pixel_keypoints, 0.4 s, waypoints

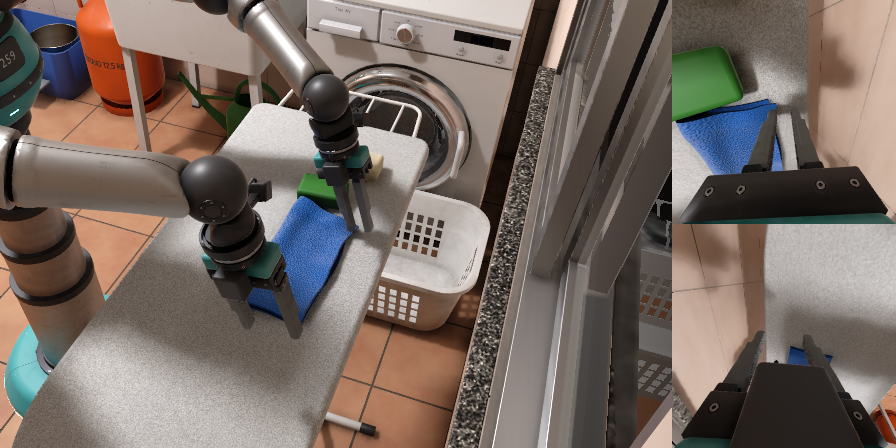R -81 124 827, 18 69 70, -92 -12 37, 56. L 38 -1 1107, 23 82 53, 90 3 -44, 20. Camera 1685, 3 -71 -71

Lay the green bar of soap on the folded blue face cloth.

R407553499461656499408639499 L507380477536476477511475480
